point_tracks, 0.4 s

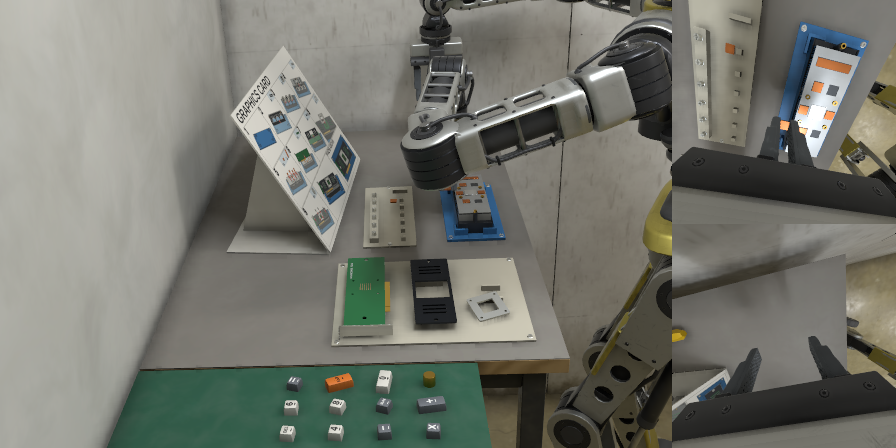R 224 -290 1833, 6 88 46, 100 -4 -7, 67. L 207 -76 1522, 6 88 46, 100 -3 -7, 12. Base. Camera 722, -7 -89 -46
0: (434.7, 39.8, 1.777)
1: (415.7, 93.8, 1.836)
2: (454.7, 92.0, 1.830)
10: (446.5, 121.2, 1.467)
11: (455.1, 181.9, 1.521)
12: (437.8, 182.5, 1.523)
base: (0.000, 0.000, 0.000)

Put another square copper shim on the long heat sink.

0: (434.8, 39.8, 1.778)
1: (415.7, 93.8, 1.836)
2: (454.7, 92.0, 1.830)
10: (471.1, 108.2, 1.504)
11: (475.8, 167.8, 1.559)
12: (465.2, 168.3, 1.560)
